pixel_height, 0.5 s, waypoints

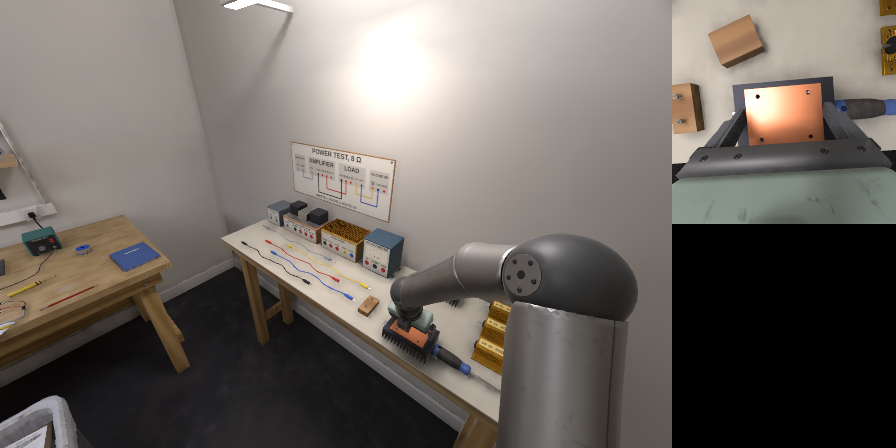R 229 629 522, 27 90 33, 77 0 -64, 104. Base. Camera 684, 0 47 88, 100 0 0

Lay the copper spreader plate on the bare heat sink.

R411325054500500500506 B500500500
